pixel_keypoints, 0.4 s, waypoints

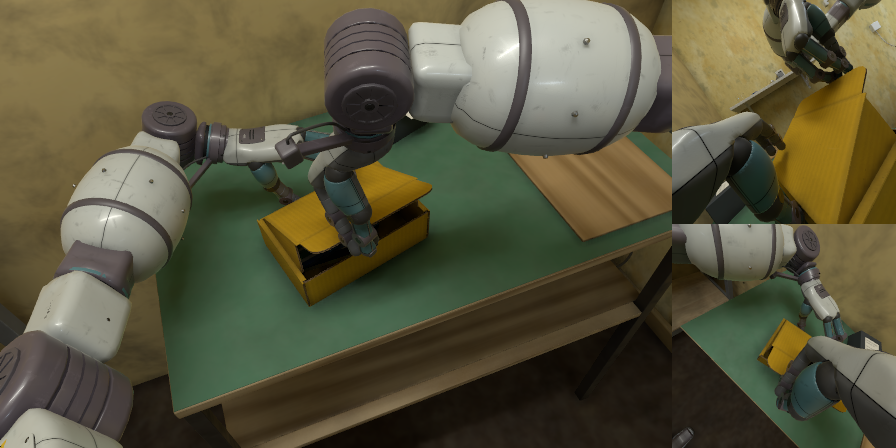R 34 23 663, 32 84 43, -42 -28 86, 0, tips 21 51 153, 30 65 155, 6 64 153. L -27 -67 867, 63 47 62, -77 44 45, 95, tips 21 0 153, 30 -115 155, 6 -116 155. Base. Camera 710, -10 -63 -77

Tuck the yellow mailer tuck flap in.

R518458498536565542528552536t501503499i500497499m500503501 L433380500460462499509416501t501500500i500500500m500500500 B500500500
